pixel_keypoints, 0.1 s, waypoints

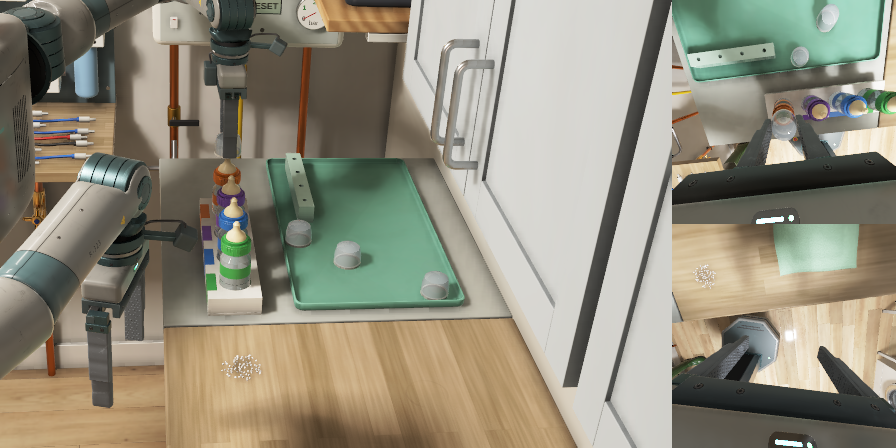R -279 178 1375, -8 86 51, -12 50 -86, 128. L -197 -145 1950, -7 86 51, 18 51 -84, 45. Base. Camera 1052, 8 -86 -51

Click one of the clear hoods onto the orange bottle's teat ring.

R281590500300655500266759500 L392291501393391503390371499 B500500500
